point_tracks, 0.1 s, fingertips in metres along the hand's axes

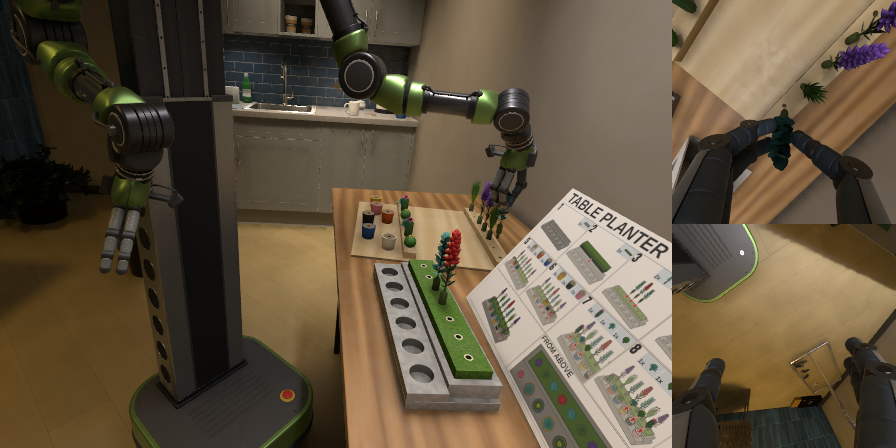R -387 53 658, -24 97 8, 42 18 -89, 126, tips 0 -75 146, 12 74 147, -12 74 147. L 434 -57 941, -6 92 40, 85 -16 51, 15, tips 0 16 144, 12 -16 146, -12 -17 146. Base. Camera 453, 6 -92 -40
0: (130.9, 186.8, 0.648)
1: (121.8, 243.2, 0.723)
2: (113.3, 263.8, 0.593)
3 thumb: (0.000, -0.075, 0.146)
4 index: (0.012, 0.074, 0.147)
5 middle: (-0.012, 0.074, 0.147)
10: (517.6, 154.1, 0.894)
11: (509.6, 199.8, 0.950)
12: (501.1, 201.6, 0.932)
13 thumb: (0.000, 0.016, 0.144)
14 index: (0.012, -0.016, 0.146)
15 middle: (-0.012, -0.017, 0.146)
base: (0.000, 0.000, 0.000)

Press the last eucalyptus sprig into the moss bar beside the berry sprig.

0: (130.7, 186.8, 0.648)
1: (121.6, 243.3, 0.723)
2: (113.1, 263.8, 0.593)
10: (516.6, 149.7, 0.855)
11: (506.5, 198.0, 0.908)
12: (501.3, 199.0, 0.898)
13 thumb: (0.000, -0.005, 0.134)
14 index: (0.012, 0.000, 0.140)
15 middle: (-0.012, 0.000, 0.140)
